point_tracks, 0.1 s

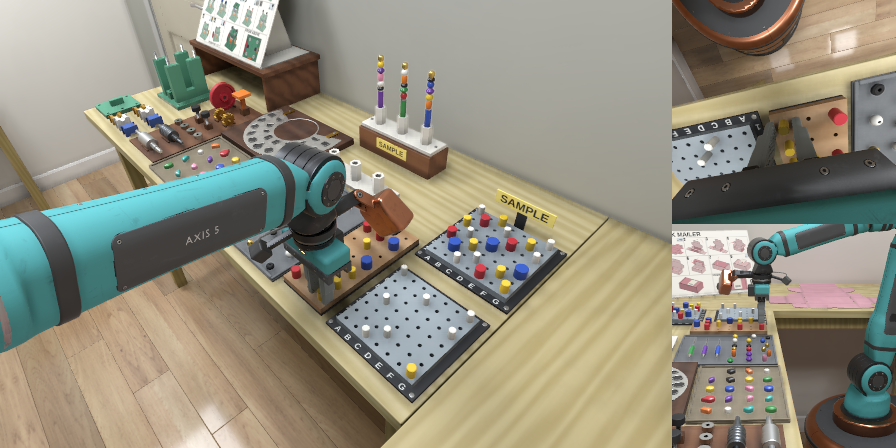R -26 111 719, 6 76 65, -66 -46 60, 23. Camera 565, -6 -76 -65
0: (313.3, 236.2, 0.641)
1: (328.1, 297.1, 0.706)
2: (311.5, 282.7, 0.732)

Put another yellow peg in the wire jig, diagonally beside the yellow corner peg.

0: (313.4, 236.3, 0.641)
1: (323.6, 293.2, 0.713)
2: (315.8, 286.4, 0.725)
